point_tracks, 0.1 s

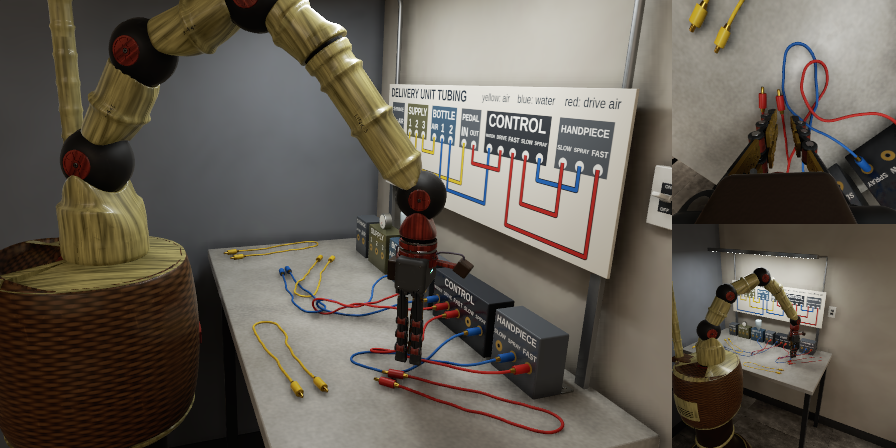R 134 221 945, -2 97 26, 39 -23 89, 21. Base. Camera 516, 2 -97 -26
0: (414.3, 284.0, 0.914)
1: (407.0, 352.3, 0.927)
2: (413.2, 342.1, 0.963)
base: (0.000, 0.000, 0.000)

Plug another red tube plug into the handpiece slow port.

0: (418.8, 298.0, 0.913)
1: (412.0, 366.3, 0.926)
2: (418.1, 355.5, 0.962)
